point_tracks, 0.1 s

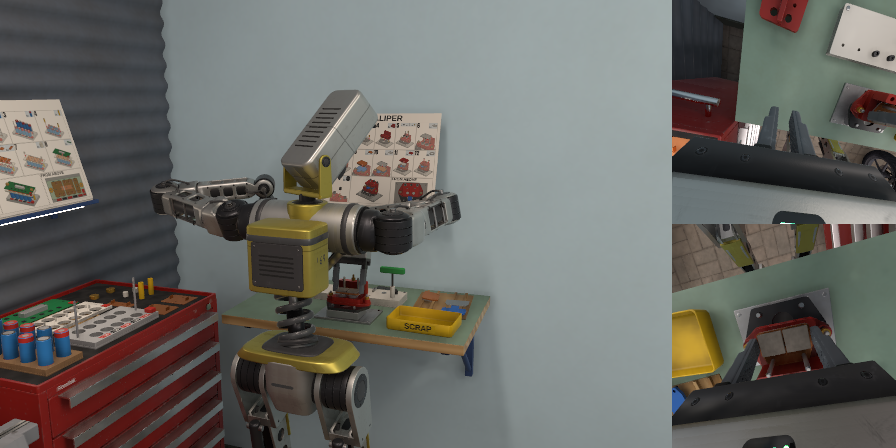R 37 193 1921, -9 99 -5, -93 -6 37, 71. L -200 83 1985, 6 94 32, 93 6 -37, 17. Base. Camera 651, -1 -98 -20
0: (350.9, 247.5, 1.927)
1: (361.8, 289.0, 1.904)
2: (333.3, 286.0, 1.938)
10: (266.4, 213.2, 1.946)
11: (275.5, 250.5, 1.978)
12: (265.0, 249.6, 1.992)
base: (0.000, 0.000, 0.000)

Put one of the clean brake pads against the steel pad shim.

0: (350.9, 247.5, 1.927)
1: (364.2, 289.4, 1.901)
2: (331.0, 285.8, 1.941)
